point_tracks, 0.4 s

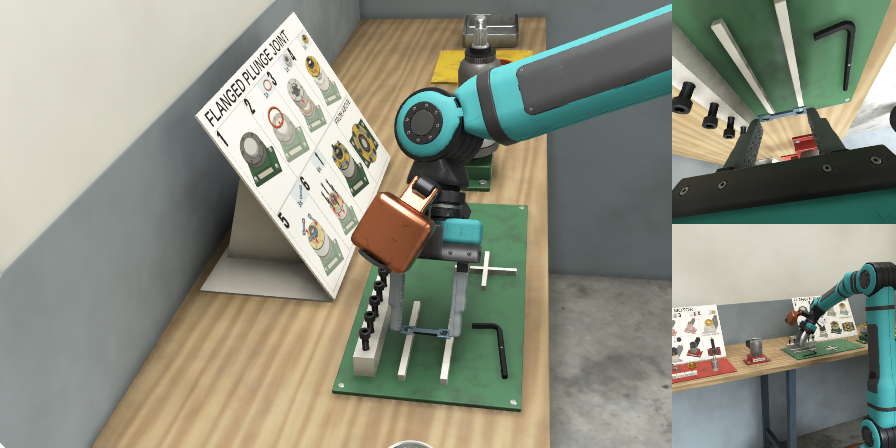R 103 113 903, -7 100 -1, 96 7 -26, 57. Camera 1427, -8 -85 -51
0: (432.2, 217.3, 0.904)
1: (391.5, 318.3, 0.912)
2: (458.3, 325.1, 0.893)

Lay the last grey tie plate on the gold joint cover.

0: (446.6, 156.1, 0.984)
1: (405.4, 247.1, 0.998)
2: (462.8, 255.4, 0.972)
